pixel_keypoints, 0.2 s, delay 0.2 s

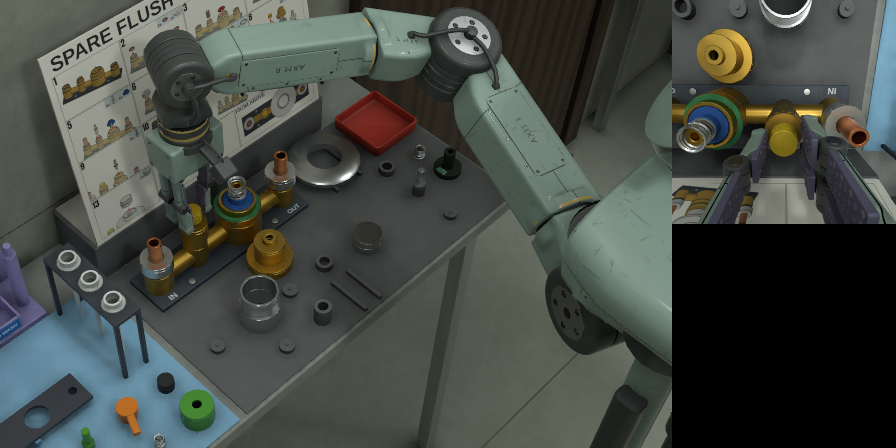R -193 -22 1494, -4 65 76, -70 53 -48, 29. Camera 1246, 4 -65 -76

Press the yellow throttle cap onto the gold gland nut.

R350369494370449495340481494
